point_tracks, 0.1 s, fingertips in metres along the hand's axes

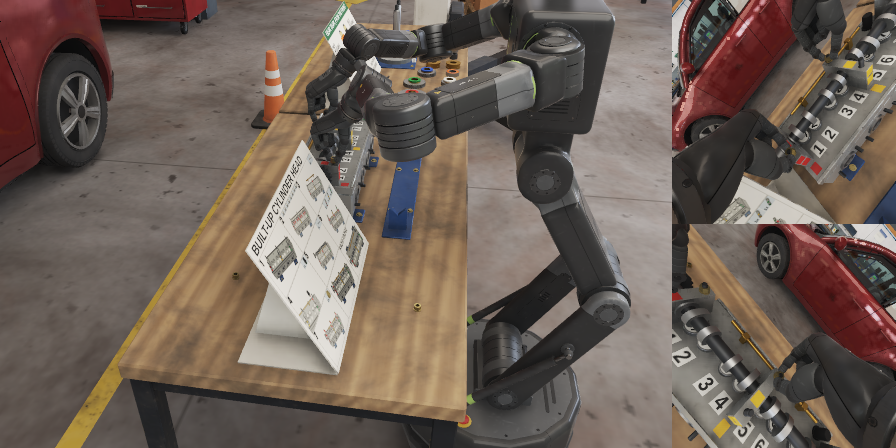R -36 -270 1633, 1 84 55, -99 10 -13, 1, tips 15 36 124, 16 59 125, 7 45 62, -10 43 56, -22 42 50. L -8 -158 1461, 1 84 55, 85 27 -44, 2, tips 16 -34 124, 16 -57 126, 6 -45 63, -10 -43 56, -22 -42 51. Base. Camera 860, -1 -84 -55
0: (320.2, 75.5, 1.568)
1: (325.2, 119.6, 1.634)
2: (317.4, 120.2, 1.632)
3 thumb: (0.015, 0.036, 0.124)
4 index: (0.016, 0.059, 0.125)
5 middle: (0.007, 0.045, 0.062)
6 ring: (-0.010, 0.043, 0.056)
7 little: (-0.022, 0.042, 0.050)
10: (330.7, 107.3, 1.396)
11: (335.5, 156.6, 1.457)
12: (327.6, 154.5, 1.466)
13 thumb: (0.016, -0.034, 0.124)
14 index: (0.016, -0.057, 0.126)
15 middle: (0.006, -0.045, 0.063)
16 ring: (-0.010, -0.043, 0.056)
17 little: (-0.022, -0.042, 0.051)
base: (0.000, 0.000, 0.000)

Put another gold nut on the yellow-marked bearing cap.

0: (319.8, 75.5, 1.568)
1: (324.8, 120.0, 1.632)
2: (317.2, 119.6, 1.635)
3 thumb: (0.017, 0.052, 0.118)
4 index: (0.018, 0.044, 0.119)
6 ring: (-0.010, 0.043, 0.055)
7 little: (-0.021, 0.042, 0.050)
10: (331.0, 107.7, 1.397)
11: (334.6, 157.3, 1.455)
12: (329.0, 154.3, 1.469)
13 thumb: (0.017, -0.051, 0.118)
14 index: (0.019, -0.040, 0.119)
17 little: (-0.021, -0.041, 0.052)
